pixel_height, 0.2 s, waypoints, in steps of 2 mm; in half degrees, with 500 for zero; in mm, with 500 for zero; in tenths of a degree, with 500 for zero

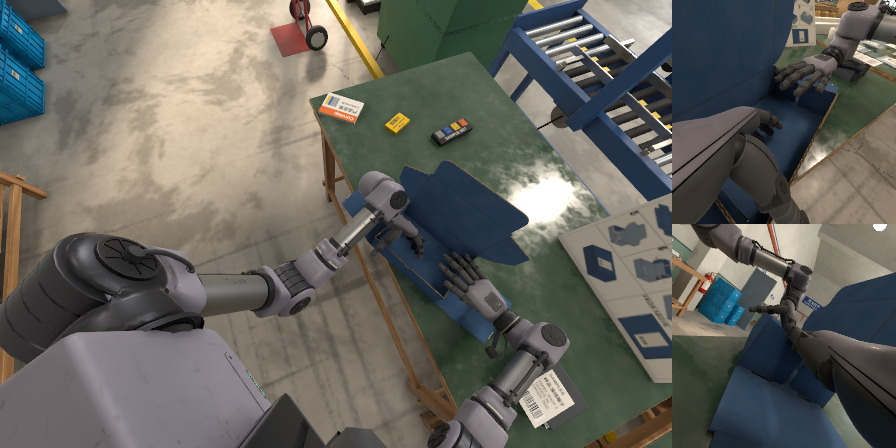R 335 768 104, -36 82 44, -46 -57 68, 26, tips 52 106 74, 30 140 101, 5 153 102, -20 145 97, -45 124 83. L 178 732 191, -14 77 -63, -97 -24 -7, 96, tips 15 27 116, 27 -115 118, 5 -117 119, -17 -115 117, -41 -106 101. Base. Camera 1598, 0 93 36, 100 0 0

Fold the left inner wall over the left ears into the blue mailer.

R446288407497500502502t504499500i501503496m500500500r500499501l501497503 L392255428497499507499t500500499i500497498m500497498r499494495l499495496 B500500500
